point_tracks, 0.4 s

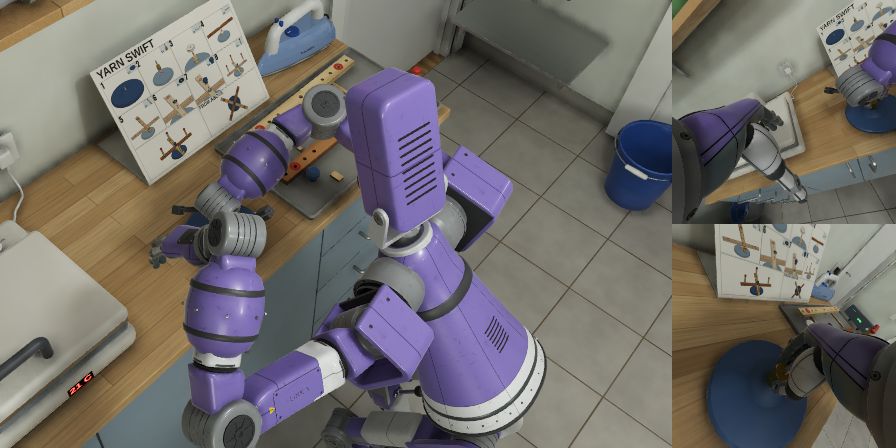R -252 -8 1731, -7 59 80, 8 -80 60, 23, tips 16 28 124, 24 66 125, 6 66 125, -11 43 55. L -244 77 1335, -8 60 80, 86 44 -25, 96, tips 15 12 123, 21 -106 124, 4 -106 125, -13 -107 122. Base. Camera 1465, 8 -60 -80
0: (219.6, 185.4, 1.635)
1: (220.4, 227.1, 1.718)
2: (223.7, 211.8, 1.744)
3: (0.016, 0.028, 0.124)
4: (0.024, 0.066, 0.125)
5: (0.006, 0.066, 0.125)
6: (-0.011, 0.043, 0.055)
10: (187.7, 226.3, 1.239)
11: (220.7, 283.4, 1.321)
12: (165.5, 252.7, 1.349)
13: (0.015, 0.012, 0.123)
14: (0.021, -0.106, 0.124)
15: (0.004, -0.106, 0.125)
16: (-0.013, -0.107, 0.122)
base: (0.000, 0.000, 0.000)

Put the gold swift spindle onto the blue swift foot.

0: (220.2, 184.9, 1.635)
1: (226.1, 227.5, 1.718)
2: (218.5, 211.2, 1.744)
3: (0.015, 0.025, 0.124)
4: (0.024, 0.070, 0.125)
5: (0.005, 0.068, 0.125)
10: (187.9, 226.3, 1.239)
11: (220.9, 283.4, 1.321)
12: (165.7, 252.7, 1.349)
